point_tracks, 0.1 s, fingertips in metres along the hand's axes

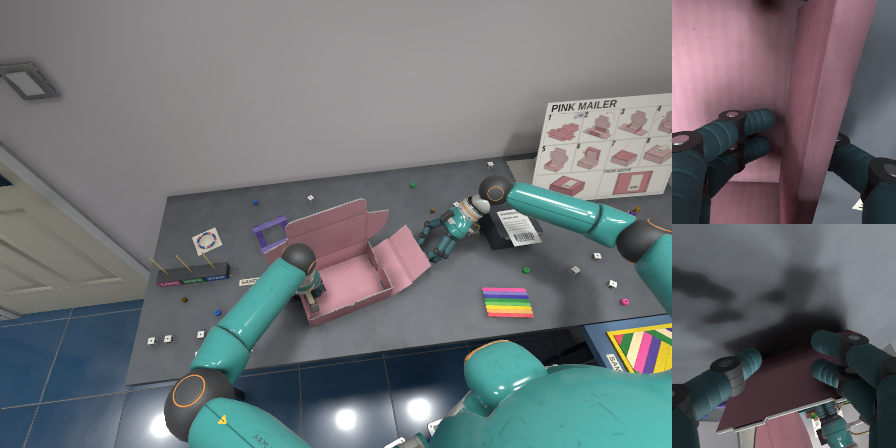R 239 66 893, -59 62 52, 9 68 -72, 35, tips 0 -25 144, 12 27 146, -12 27 146. L -84 192 879, -3 50 87, -92 33 -22, 20, tips 0 21 145, 12 -14 144, -12 -17 145. Base. Camera 848, -5 -56 -83
0: (456.6, 219.6, 0.831)
1: (419.6, 239.9, 0.913)
2: (425.3, 254.9, 0.873)
3 thumb: (0.000, -0.025, 0.144)
4 index: (0.012, 0.027, 0.146)
5 middle: (-0.012, 0.027, 0.146)
10: (300.9, 278.8, 0.775)
11: (296.7, 297.4, 0.874)
12: (310.5, 291.9, 0.883)
13 thumb: (0.000, 0.021, 0.145)
14 index: (0.012, -0.014, 0.144)
15 middle: (-0.012, -0.017, 0.145)
base: (0.000, 0.000, 0.000)

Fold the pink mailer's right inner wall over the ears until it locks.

0: (454.5, 220.0, 0.820)
1: (417.9, 240.4, 0.906)
2: (421.9, 256.1, 0.856)
3 thumb: (0.000, -0.031, 0.146)
4 index: (0.012, 0.030, 0.147)
5 middle: (-0.012, 0.030, 0.147)
10: (301.2, 280.9, 0.782)
11: (295.2, 299.8, 0.880)
12: (311.7, 293.1, 0.891)
14 index: (0.012, -0.026, 0.149)
15 middle: (-0.012, -0.021, 0.147)
